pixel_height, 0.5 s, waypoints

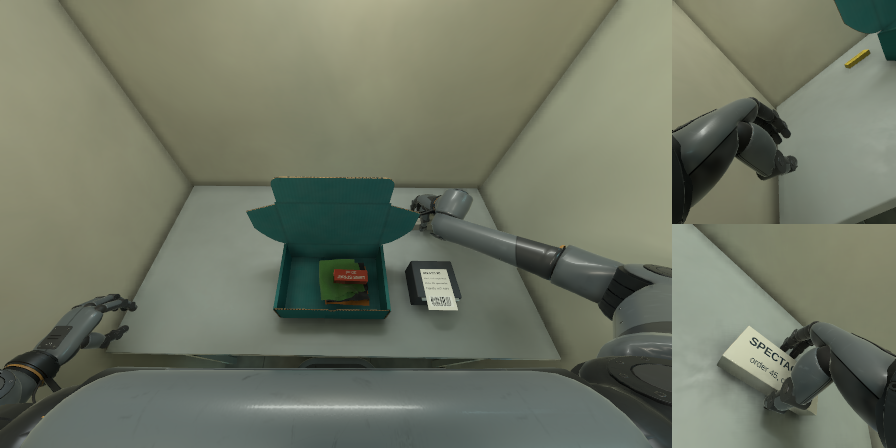R 300 645 490, 3 100 0, -3 0 100, 72, tips 17 3 124, 28 91 125, 6 91 124, -13 40 67. L -497 558 126, 0 94 35, 0 35 -94, 29, tips 17 -24 123, 26 -70 124, 6 -70 124, -15 -70 121. Base. Head 0 54. Camera 679, 0 81 58, 100 0 0

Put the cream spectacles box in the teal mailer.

R418217033500500500485t500509500i499490500m500489501r500500499 L123318121500500500501t500500500i500500500m500500500r500500500 B500500500
